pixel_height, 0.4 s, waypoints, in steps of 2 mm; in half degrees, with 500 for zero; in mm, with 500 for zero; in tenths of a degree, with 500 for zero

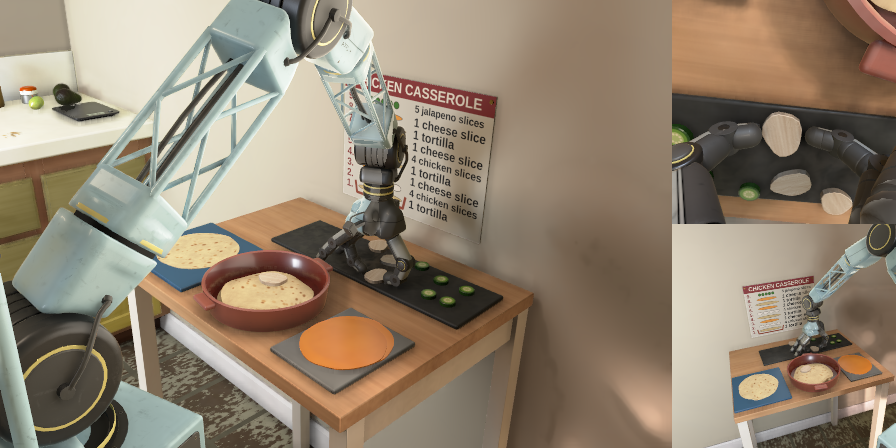R 90 621 1159, 0 100 -1, -75 1 66, 46, tips 0 -36 158, 30 124 157, 0 33 160, -30 125 157. Base. Camera 1496, 1 40 92, 100 -2 0

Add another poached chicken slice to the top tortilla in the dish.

R374275437500500500476t500507500i500499501m500492500r500500500 B500500500
